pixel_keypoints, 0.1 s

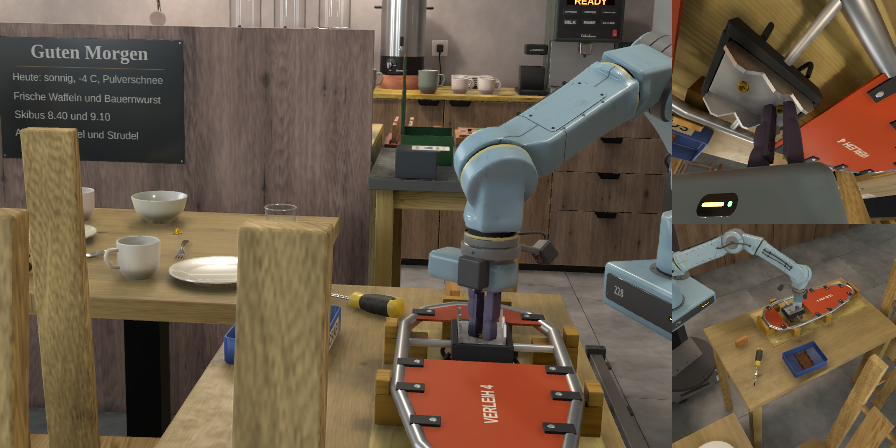R 181 126 1182, -2 98 21, 73 16 -67, 9. Base. Camera 445, 2 -98 -21

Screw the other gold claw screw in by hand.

R651512499642652499649660500 B500500500
